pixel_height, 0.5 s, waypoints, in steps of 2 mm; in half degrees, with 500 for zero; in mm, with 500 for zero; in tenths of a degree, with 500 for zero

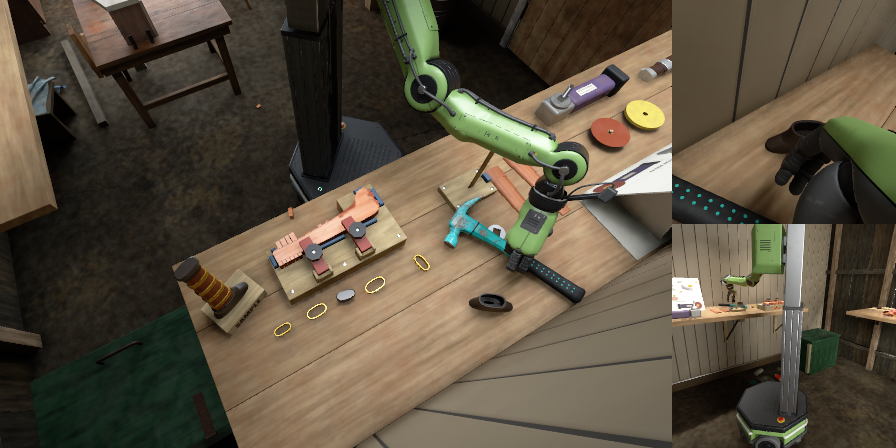R 407 739 279, 28 96 -4, -62 15 -77, 48, tips 15 17 124, 23 80 125, 6 80 125, -10 40 66. Base. Camera 1623, -1 90 43, 100 1 0

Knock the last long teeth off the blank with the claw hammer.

R524254439504501502505t500496500i500502500m500501500r500500501 B500500500
